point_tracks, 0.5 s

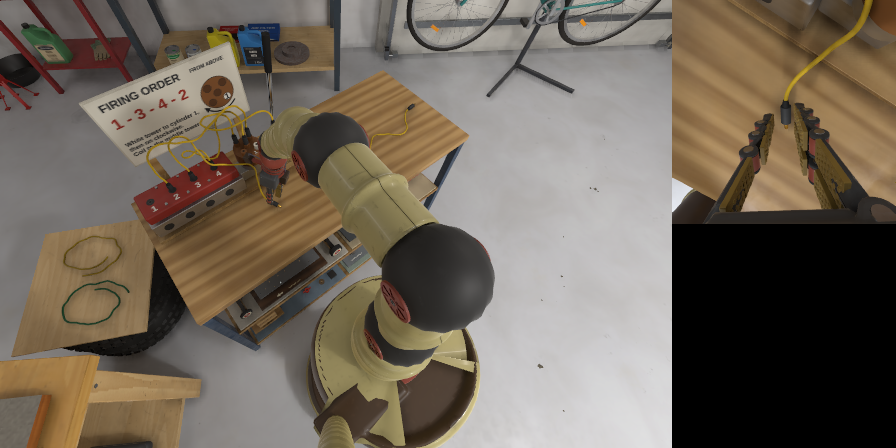R -218 -96 1062, -19 41 89, 31 -84 45, 26. Base. Camera 957, 0 -48 -88
0: (272.1, 176.1, 0.955)
1: (268.9, 200.5, 1.052)
2: (274.3, 189.9, 1.073)
base: (0.000, 0.000, 0.000)

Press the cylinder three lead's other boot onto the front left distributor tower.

0: (276.6, 183.8, 0.993)
1: (269.0, 204.7, 1.088)
2: (274.5, 194.4, 1.109)
